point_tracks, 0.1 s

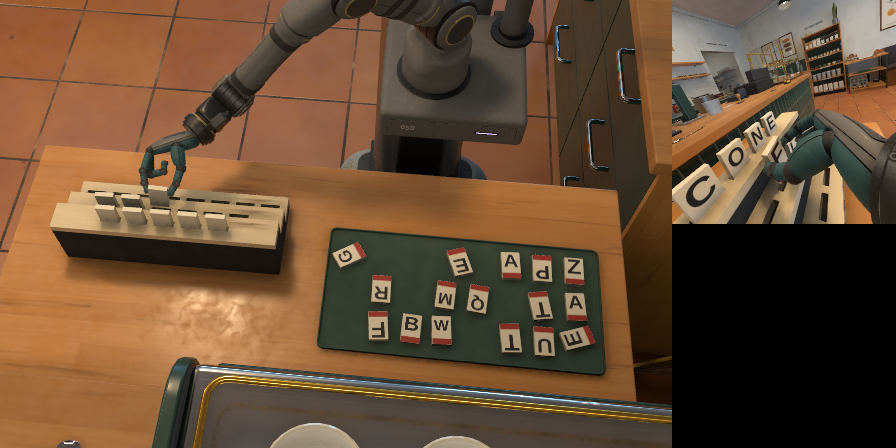R -315 -63 1440, -13 99 -9, -99 -13 -5, 18, tips 13 18 104, 13 59 105, 6 38 53. Base. Camera 1334, -1 -51 -86
0: (167.6, 121.7, 1.451)
1: (168.5, 189.1, 1.441)
2: (147.4, 186.3, 1.439)
3: (0.013, 0.018, 0.104)
4: (0.013, 0.059, 0.105)
5: (0.006, 0.038, 0.053)
base: (0.000, 0.000, 0.000)

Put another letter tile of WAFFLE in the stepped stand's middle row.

0: (167.2, 125.8, 1.456)
1: (163.3, 192.3, 1.446)
2: (150.6, 190.5, 1.445)
3: (0.014, 0.033, 0.101)
4: (0.015, 0.045, 0.101)
5: (0.006, 0.037, 0.054)
